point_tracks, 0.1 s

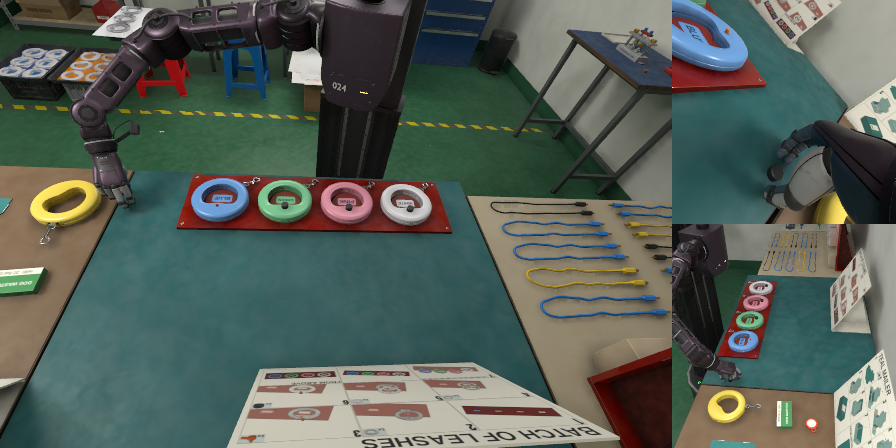R -527 -69 813, -9 63 77, 39 74 -55, 34, tips 13 16 105, 20 62 105, 5 63 105, -8 34 55, -18 33 50. Base. Camera 648, 10 -63 -77
0: (106.9, 159.0, 0.720)
1: (128.2, 188.7, 0.827)
2: (129.0, 203.2, 0.798)
3: (0.013, 0.016, 0.105)
4: (0.020, 0.062, 0.105)
5: (0.005, 0.063, 0.105)
6: (-0.008, 0.034, 0.055)
7: (-0.018, 0.033, 0.050)
base: (0.000, 0.000, 0.000)

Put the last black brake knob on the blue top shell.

0: (106.9, 159.0, 0.720)
1: (128.2, 190.4, 0.824)
2: (128.8, 201.4, 0.801)
3: (0.013, 0.028, 0.105)
4: (0.020, 0.050, 0.105)
5: (0.005, 0.051, 0.105)
6: (-0.009, 0.034, 0.056)
